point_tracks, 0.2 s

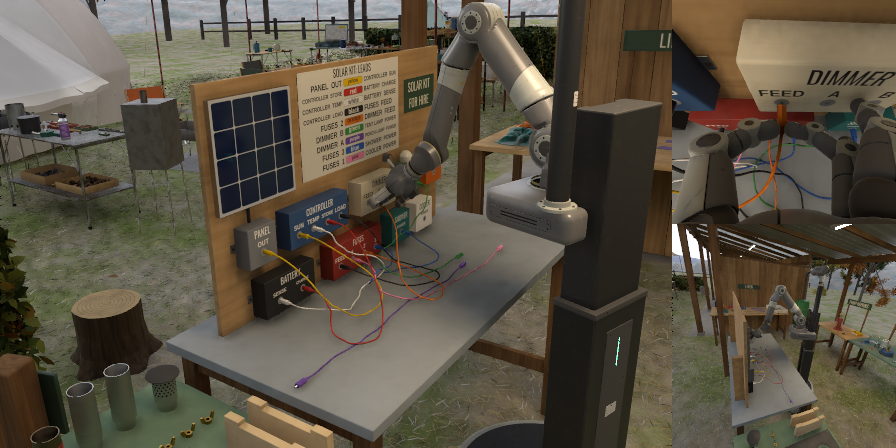R 138 -67 2064, -53 52 66, 63 -28 72, 5, tips 0 -17 160, 30 95 176, 0 11 161, -30 94 176. Base. Camera 851, -4 -94 -33
0: (399.0, 181.9, 1.985)
1: (374.8, 203.5, 2.055)
2: (379.2, 201.6, 2.073)
3: (0.000, -0.017, 0.160)
4: (0.030, 0.095, 0.176)
5: (0.000, 0.011, 0.161)
6: (-0.030, 0.094, 0.176)
base: (0.000, 0.000, 0.000)

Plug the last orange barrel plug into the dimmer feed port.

0: (400.3, 183.7, 1.987)
1: (374.9, 202.8, 2.061)
2: (378.5, 201.2, 2.076)
3: (0.000, 0.004, 0.145)
4: (0.030, 0.094, 0.176)
5: (0.000, -0.019, 0.139)
6: (-0.030, 0.095, 0.176)
